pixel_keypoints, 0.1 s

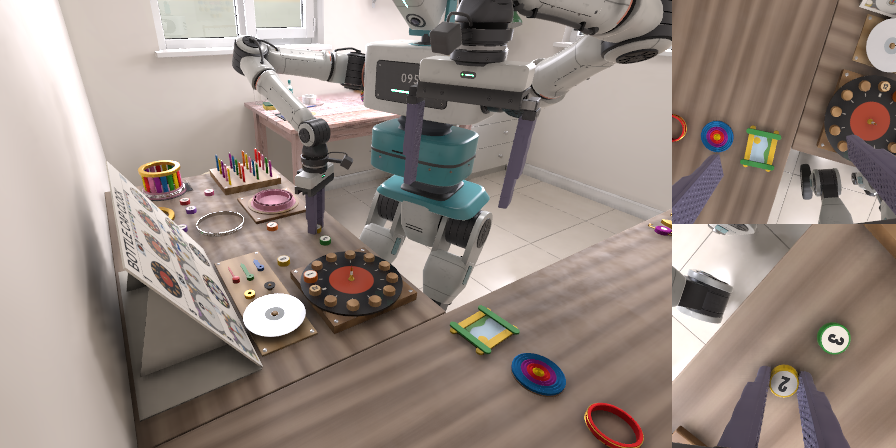R -55 6 1052, -1 87 49, -43 44 -79, 28. L 171 -55 551, -1 87 49, -82 -28 50, 128. Base. Camera 537, 1 -87 -49

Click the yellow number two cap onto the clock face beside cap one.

R478432478481488477476498483 L632312500 B500500500
